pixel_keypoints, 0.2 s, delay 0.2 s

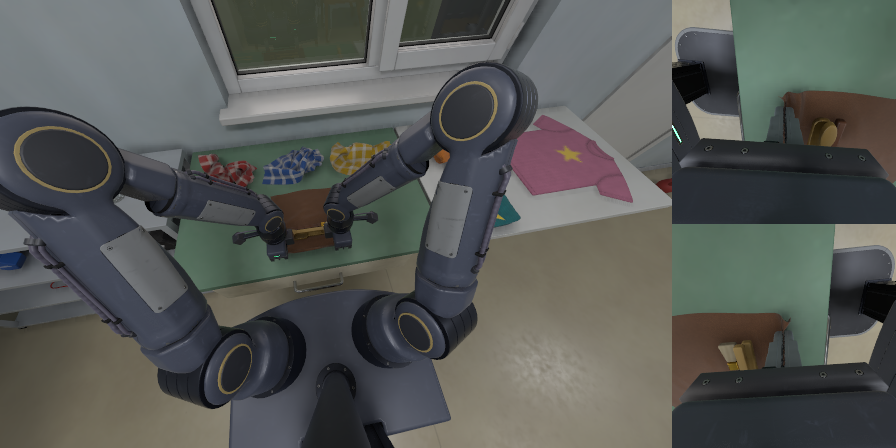R 11 62 716, 0 51 86, 18 85 -50, 2. L -162 89 700, 1 51 86, -17 -85 50, 2. Base. Head -10 60. Camera 1432, 0 -50 -87

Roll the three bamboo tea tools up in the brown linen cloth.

R503489485502515488503528479 L436505485445528488447542479 B500500500
